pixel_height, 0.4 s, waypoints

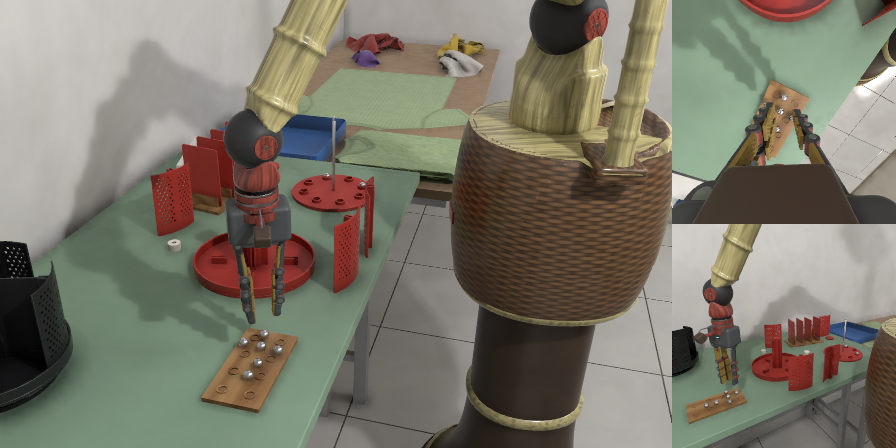R -109 612 902, 1 100 1, 98 -1 22, 28. Base. Camera 699, 0 46 89, 100 -1 0

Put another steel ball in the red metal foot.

R246354055499509500500 B500500500
